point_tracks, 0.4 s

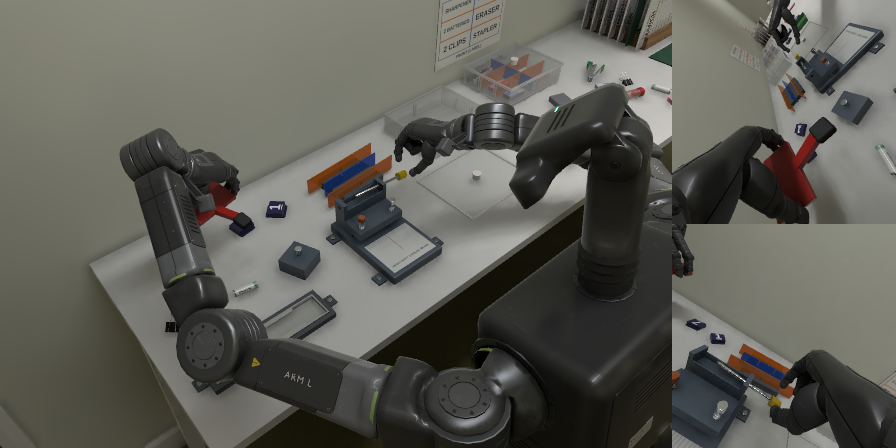R 146 -124 1216, -29 59 75, -63 -71 31, 15, tips 15 26 125, 15 68 126, 6 43 73, -10 40 66, -22 40 59. L -233 -40 1095, -20 54 82, -67 54 -52, 86, tips 16 5 125, 24 -96 125, 6 -96 125, -10 -43 56, -22 -41 51. Base. Camera 869, -5 -73 -69
0: (430.1, 120.2, 1.126)
1: (411.6, 168.2, 1.210)
2: (400.2, 156.7, 1.221)
3: (0.015, 0.026, 0.125)
4: (0.015, 0.068, 0.126)
5: (0.006, 0.043, 0.073)
6: (-0.010, 0.040, 0.066)
7: (-0.022, 0.040, 0.059)
10: (210.7, 160.4, 0.997)
11: (186.2, 216.4, 1.067)
12: (230.9, 186.7, 1.122)
13: (0.016, 0.005, 0.125)
14: (0.024, -0.096, 0.125)
15: (0.006, -0.096, 0.125)
16: (-0.010, -0.043, 0.056)
17: (-0.022, -0.041, 0.051)
base: (0.000, 0.000, 0.000)

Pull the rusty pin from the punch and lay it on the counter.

0: (397.7, 137.4, 1.078)
1: (393.1, 182.4, 1.173)
2: (377.0, 175.5, 1.178)
4: (0.015, 0.067, 0.126)
5: (0.006, 0.043, 0.074)
6: (-0.010, 0.040, 0.065)
7: (-0.021, 0.039, 0.060)
10: (210.3, 160.3, 0.997)
11: (189.1, 214.2, 1.071)
12: (227.6, 188.6, 1.118)
13: (0.017, -0.042, 0.122)
14: (0.022, -0.070, 0.125)
15: (0.006, -0.071, 0.122)
16: (-0.011, -0.042, 0.056)
17: (-0.021, -0.041, 0.052)
